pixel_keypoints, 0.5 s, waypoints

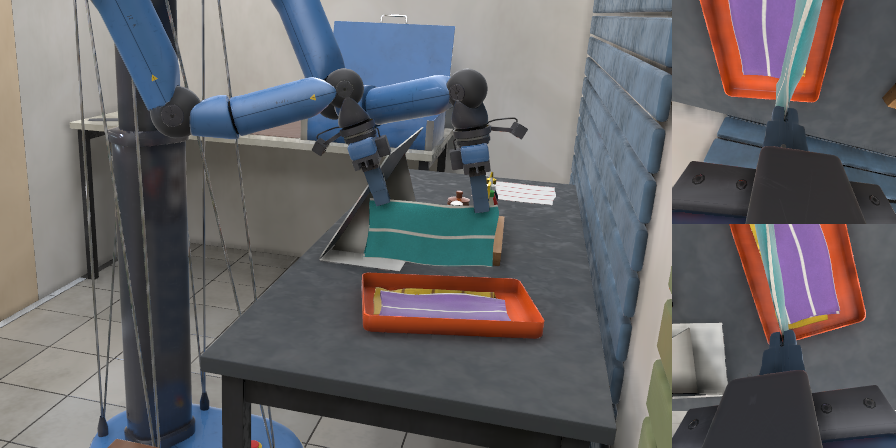R 90 -52 1399, 33 92 22, -14 28 -95, 2. L 280 -36 1376, 17 95 25, 15 -28 95, 2. Base. Camera 568, 4 -96 -29

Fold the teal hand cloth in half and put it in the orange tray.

R526375497545459495545462499 L637382497644471495644475499 B557460552
